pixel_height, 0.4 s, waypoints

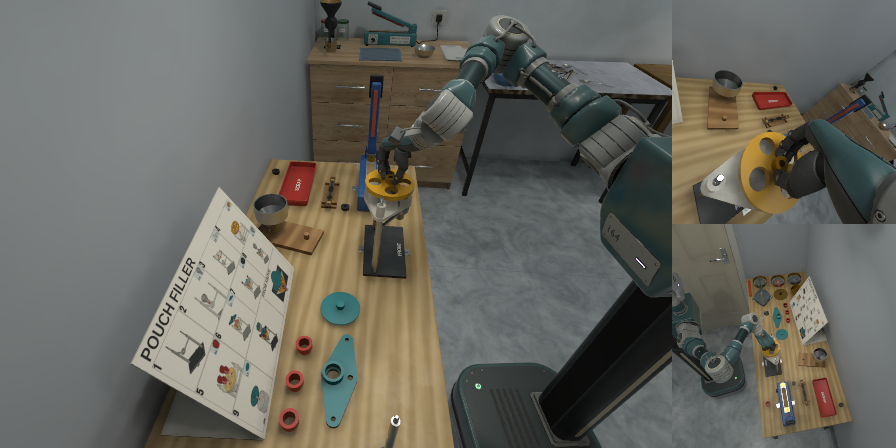R 134 481 735, -4 100 1, -53 -3 85, 15, tips 14 32 124, 24 62 125, 6 63 125, -10 43 56, -22 42 51. Base. Camera 734, 0 65 76, 100 0 0

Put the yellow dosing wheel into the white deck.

R390179243500500500486t503515496i499493498m501493497r500499500l501499501 B500501500
